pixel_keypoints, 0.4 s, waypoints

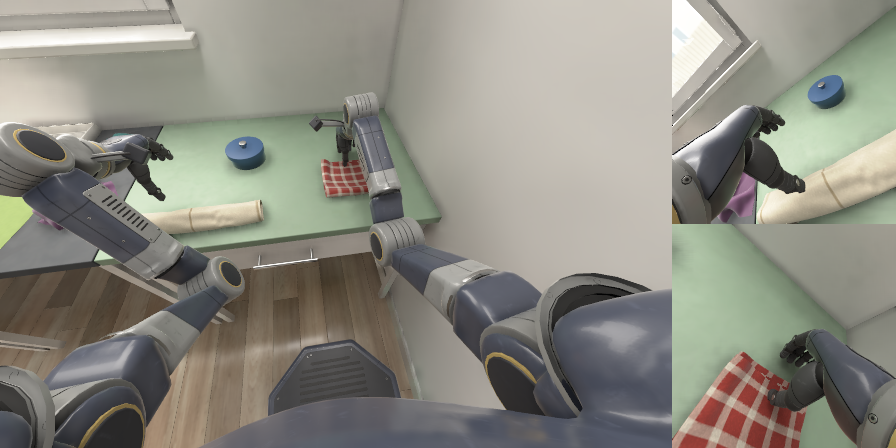R 23 -225 735, 0 58 82, -15 -81 57, 53, tips 15 13 124, 21 81 125, 4 81 126, -13 81 122, -28 83 109. L -389 -110 503, -3 35 94, 15 93 -34, 90, tips 14 6 124, 21 -100 125, 4 -100 125, -12 -100 122, -27 -96 106. Base. Head -9 54. Camera 1298, 0 -58 -82

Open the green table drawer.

R506339507508403501503381509t500500500m500500500r500500500l500500500 L280368498324456501330396497t500499500i500500500m500500500r500500500l499497499 B500500500 E497495
